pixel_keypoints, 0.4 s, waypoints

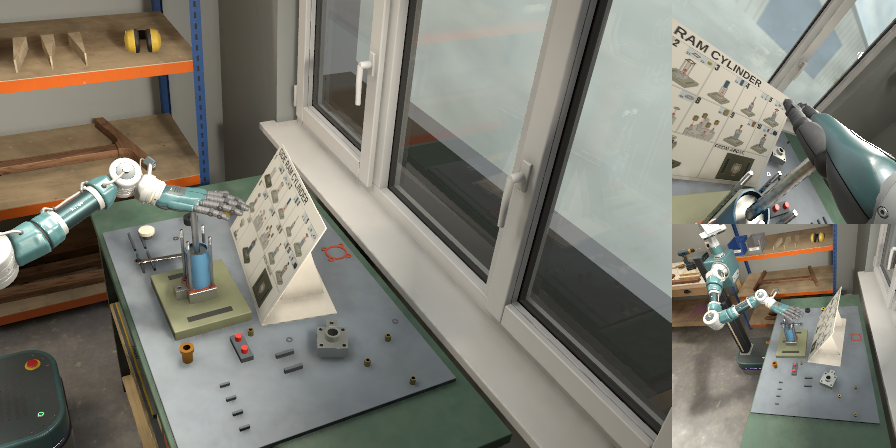R -290 6 1574, 42 76 49, 90 -32 -28, 29, tips 56 104 74, 27 143 97, 4 154 102, -17 145 97, -40 123 85. Base. Camera 1920, 6 -83 -56

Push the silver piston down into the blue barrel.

R348448508364514508385503507t499500500i500501499m500500501r500500500l500500500 B500499500
